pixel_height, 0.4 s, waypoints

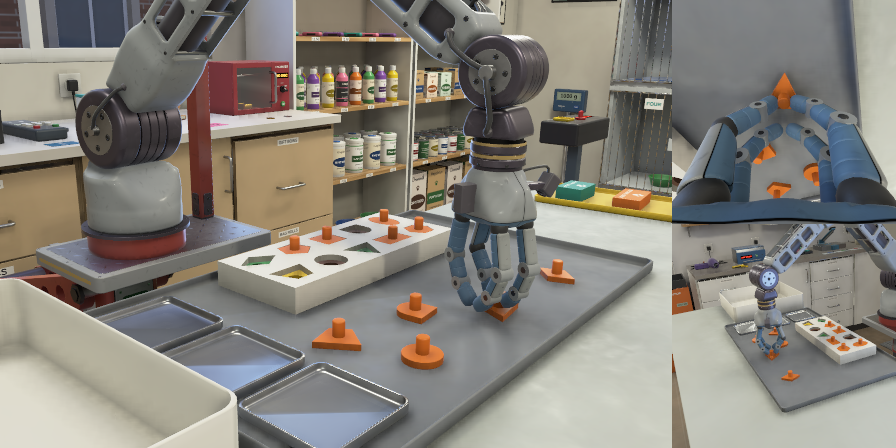R 178 284 720, 0 100 0, 48 0 -87, 11, tips 18 -13 147, 18 14 147, -18 9 146, -18 -9 146. Base. Camera 318, 0 27 96, 100 -1 0

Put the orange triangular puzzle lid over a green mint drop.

R477248085500487500489t500509496i500487494m500489494r500511494 B500500500
